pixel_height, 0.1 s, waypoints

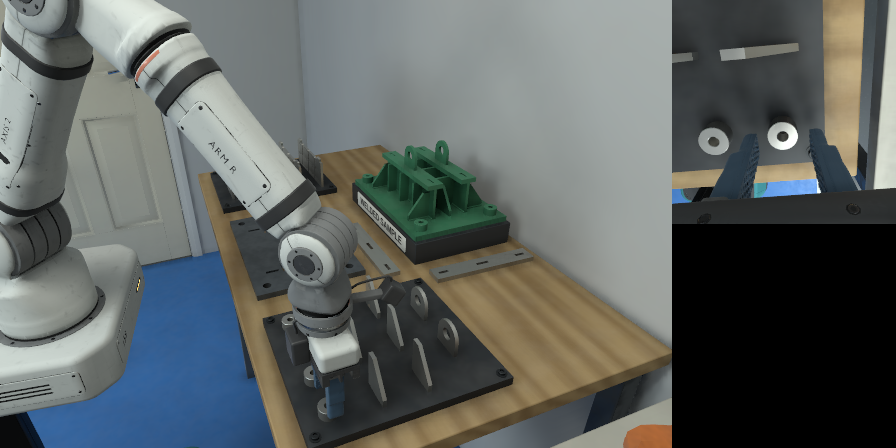R -27 487 433, 0 100 0, 35 0 -94, 42. Base. Camera 527, -2 48 88, 100 3 0

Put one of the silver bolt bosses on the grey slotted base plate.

R327391042500500500500
